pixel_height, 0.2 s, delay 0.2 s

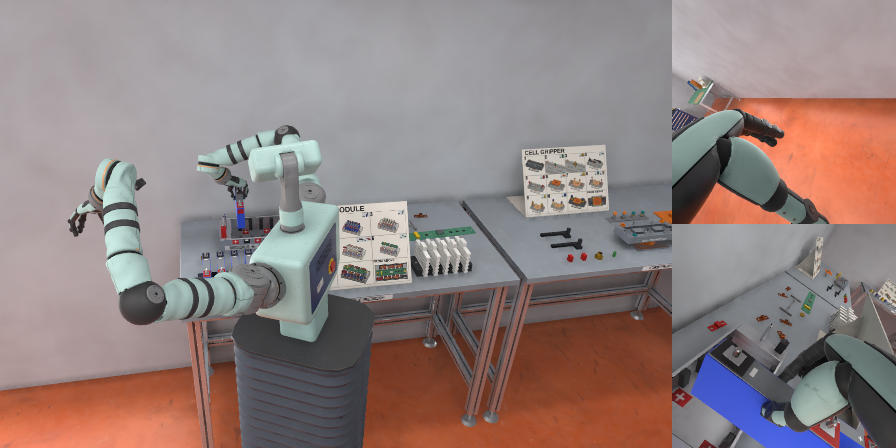R -322 1052 1889, -4 97 24, 98 0 18, 12, tips 12 23 104, 12 57 105, 5 38 53. L -544 760 1159, -1 100 0, 95 1 -30, 81, tips 13 10 103, 18 -89 104, 3 -90 105. Base. Camera 1287, 2 52 85, 100 -4 0

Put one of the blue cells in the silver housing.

R234203178502500501488t503518494i503482494m500500501 L095234527500500500500 B500500500
